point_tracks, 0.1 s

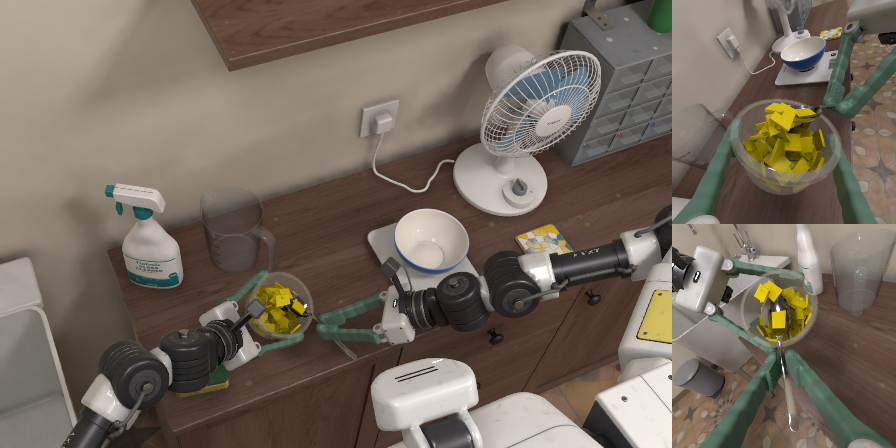R -16 178 1392, -89 21 41, 19 -65 74, 6. L -104 147 1397, 48 -22 85, 49 87 -5, 107. Camera 1349, 7 -60 -80
0: (389.0, 314.3, 1.343)
1: (324.2, 331.2, 1.382)
2: (327.1, 320.2, 1.401)
10: (235.2, 330.7, 1.295)
11: (293.5, 339.5, 1.394)
12: (257.7, 275.7, 1.401)

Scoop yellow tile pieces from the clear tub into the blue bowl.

0: (384.2, 312.1, 1.335)
1: (321.4, 328.8, 1.382)
2: (324.0, 320.1, 1.397)
10: (228.5, 331.8, 1.305)
11: (291.0, 338.7, 1.396)
12: (253.9, 279.1, 1.410)
